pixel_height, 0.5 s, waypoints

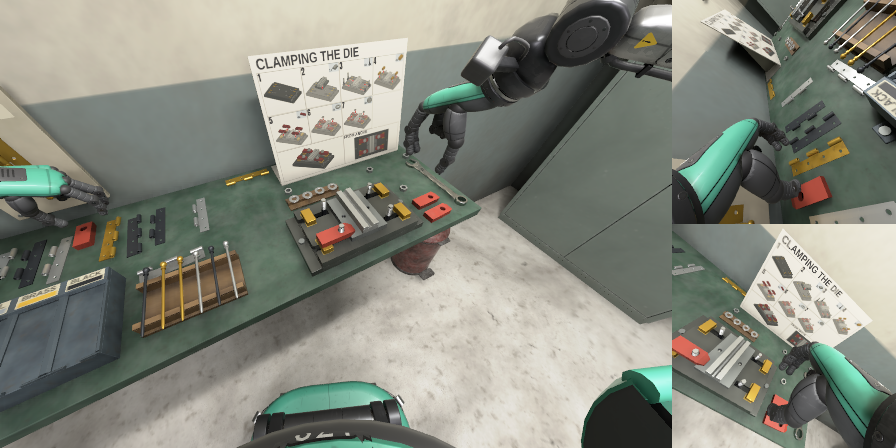R 165 225 351, 0 100 0, -48 0 88, 52, tips 15 13 124, 23 80 125, 7 80 125, -10 40 66, -21 39 59. L -534 355 320, -9 98 17, -80 3 -59, 53, tips 15 -13 125, 24 -81 126, 6 -81 126, -10 -40 66, -21 -39 59. Base. Camera 428, 1 76 65, 100 -1 0

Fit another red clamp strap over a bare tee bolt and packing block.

R426156203500500500501t500500500i500500500m500500500l500500500 L064217061502514502501t500500500i500500500m500500500r500500500l500500500 B500500500
